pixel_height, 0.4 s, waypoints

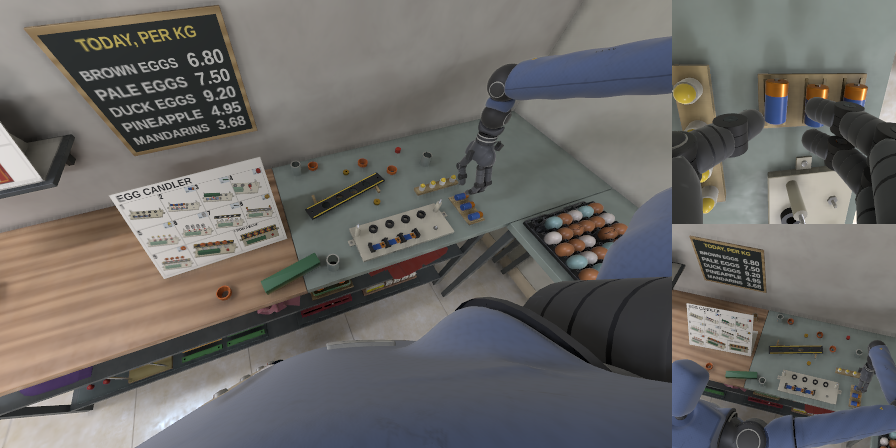R 495 706 645, 6 98 -17, 29 -18 -94, 33, tips 0 -29 176, 15 27 178, -15 27 178. Base. Head -14 56. Camera 789, 0 83 55, 100 0 0

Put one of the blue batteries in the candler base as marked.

R462192038501501501495t500504500i500495500m500495500 B500500500 E502499
